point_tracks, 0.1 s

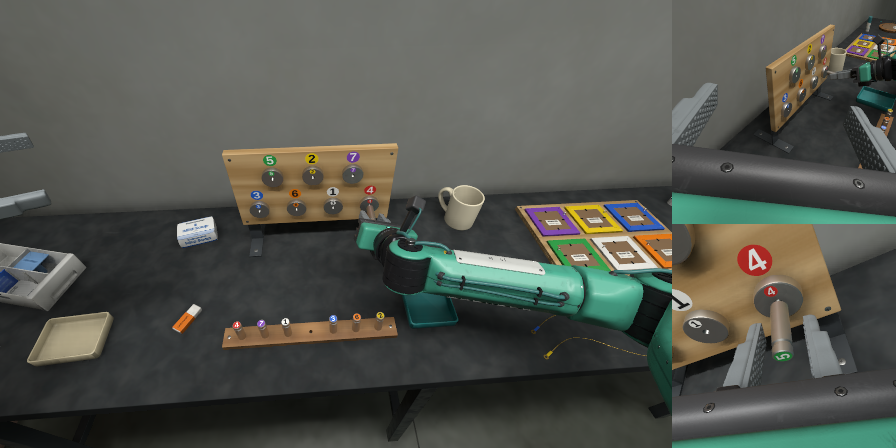R 81 -13 710, -17 -40 90, 96 14 24, 33. L -410 -73 420, 78 -33 54, 58 71 -41, 110. Camera 630, 0 -69 -73
0: (388.1, 241.4, 0.602)
1: (359.8, 215.3, 0.703)
2: (382.0, 218.8, 0.716)
10: (-112.7, 192.8, 0.355)
11: (36.0, 201.3, 0.394)
12: (18.1, 138.7, 0.446)

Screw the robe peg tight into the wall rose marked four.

0: (385.1, 248.6, 0.609)
1: (359.8, 214.9, 0.703)
2: (382.0, 218.5, 0.716)
10: (-112.7, 192.9, 0.355)
11: (36.1, 201.4, 0.393)
12: (18.0, 138.6, 0.446)
